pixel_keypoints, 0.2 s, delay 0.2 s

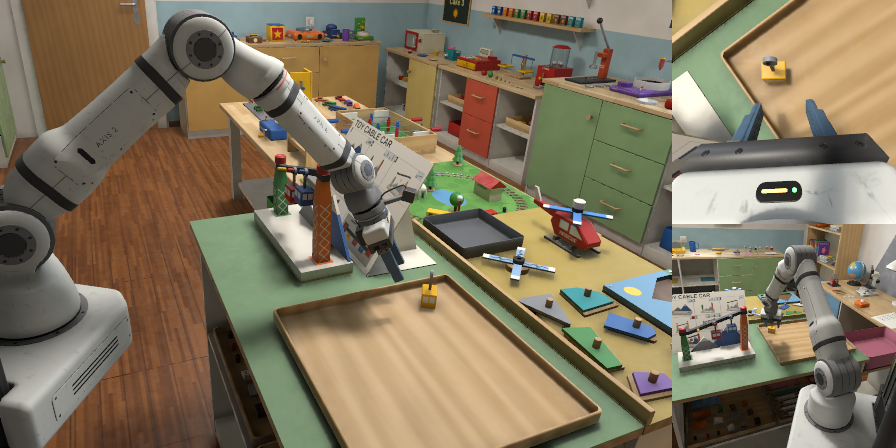R 128 90 1141, 43 84 34, -12 42 -90, 58. Base. Camera 668, 4 -90 -43

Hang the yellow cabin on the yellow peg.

R562510522586567518584594520 B500500500
